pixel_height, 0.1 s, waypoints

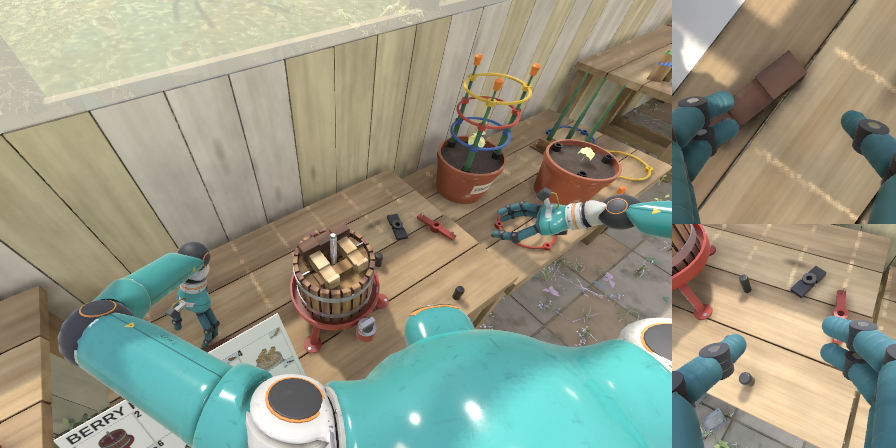R 424 631 543, -65 64 42, 54 -1 84, 57, tips 0 -38 145, 12 36 147, -12 36 146. L -390 822 335, -18 88 -43, -92 0 39, 81, tips 0 54 146, 12 -46 147, -12 -44 147. Base. Camera 905, -1 75 66, 100 1 0

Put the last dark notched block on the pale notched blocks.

R501223274500500500501t500500500i500500500m500500500 L190331086505546497479t500488500i500512500m500508500 B500500500
